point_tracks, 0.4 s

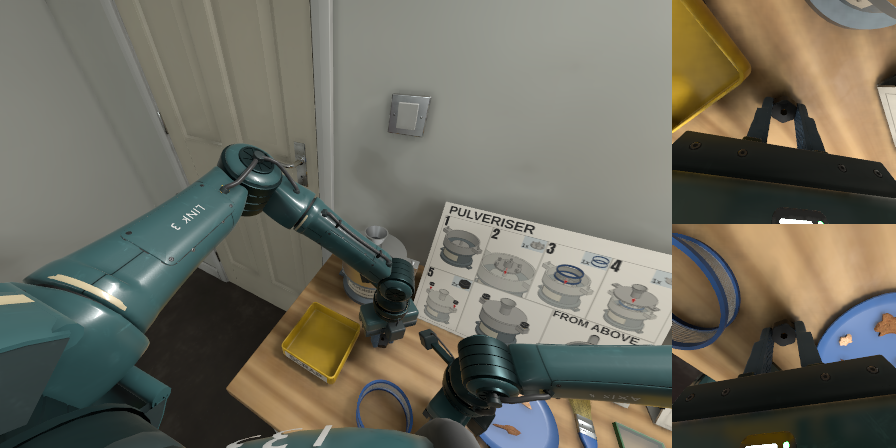R 195 352 438, -1 80 60, 80 -36 48, 28. L 108 266 554, 0 80 60, 97 -14 19, 28. Base. Camera 564, 0 -80 -60
0: (462.9, 390.8, 0.366)
1: (433.2, 425.2, 0.427)
2: (448.6, 405.6, 0.450)
10: (388.6, 307.5, 0.482)
11: (391.1, 335.4, 0.559)
12: (371.7, 340.4, 0.549)
base: (0.000, 0.000, 0.000)

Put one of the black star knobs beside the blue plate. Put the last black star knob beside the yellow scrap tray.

0: (462.8, 390.4, 0.368)
1: (429.6, 429.8, 0.423)
2: (451.2, 402.1, 0.456)
10: (387.7, 308.1, 0.485)
11: (394.7, 334.8, 0.564)
12: (367.4, 341.9, 0.551)
